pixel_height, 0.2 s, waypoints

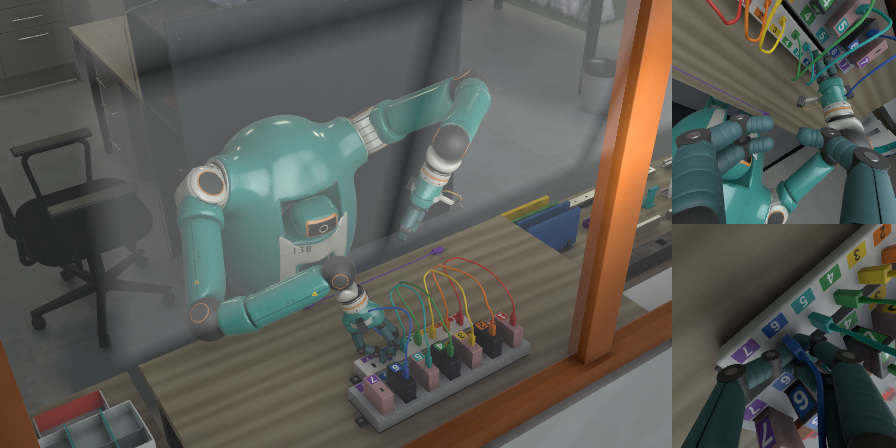R 60 1186 1257, 39 92 -7, 92 -39 -1, 0, tips 0 2 140, 12 17 148, -12 -4 141. L 110 944 1370, -38 92 1, -33 -13 -93, 22, tips 0 22 130, 12 -18 131, -12 -18 131. Base. Camera 1233, -2 55 83, 100 4 0

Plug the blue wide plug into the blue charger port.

R384355045500500501500t500527480i500461479m500483489 L407230282496521488495t500498500i500503500m500502500 B500500500
